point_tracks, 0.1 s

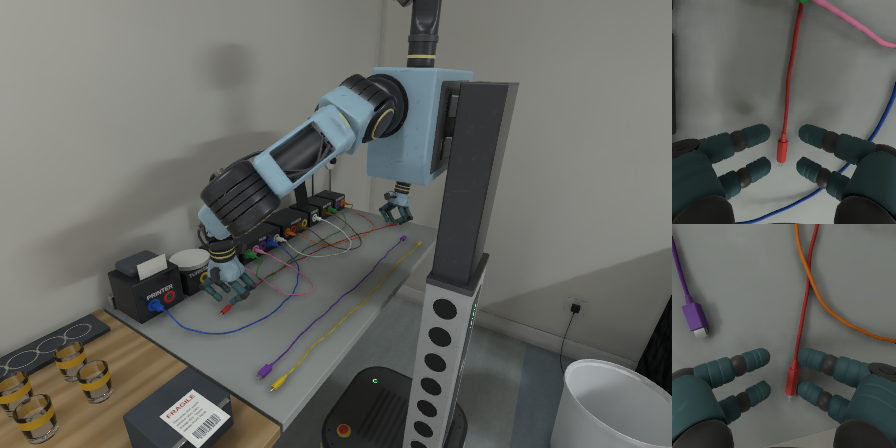R 229 4 1398, -22 96 19, -65 -29 70, 23, tips 19 -19 109, 19 20 109, -19 21 110, -19 -21 109. L -273 198 899, 0 89 45, 95 14 -28, 24, tips 19 20 109, 19 -20 109, -19 -20 109, -19 20 109. Base. Camera 566, 2 -92 -40
0: (399.2, 195.1, 1.374)
1: (395.9, 225.5, 1.383)
2: (387.7, 222.4, 1.413)
3: (0.019, -0.019, 0.109)
4: (0.019, 0.020, 0.109)
5: (-0.019, 0.021, 0.110)
6: (-0.019, -0.021, 0.109)
10: (223.3, 260.4, 0.845)
11: (237.3, 301.1, 0.893)
12: (222.8, 297.6, 0.905)
13: (0.019, 0.020, 0.109)
14: (0.019, -0.020, 0.109)
15: (-0.019, -0.020, 0.109)
16: (-0.019, 0.020, 0.109)
base: (0.000, 0.000, 0.000)

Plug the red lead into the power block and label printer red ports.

0: (394.0, 193.5, 1.354)
1: (394.2, 223.9, 1.380)
2: (385.9, 220.6, 1.410)
3: (0.019, -0.020, 0.109)
5: (-0.019, 0.020, 0.110)
6: (-0.019, -0.020, 0.109)
10: (223.2, 260.6, 0.845)
11: (237.1, 301.2, 0.893)
12: (222.8, 297.8, 0.905)
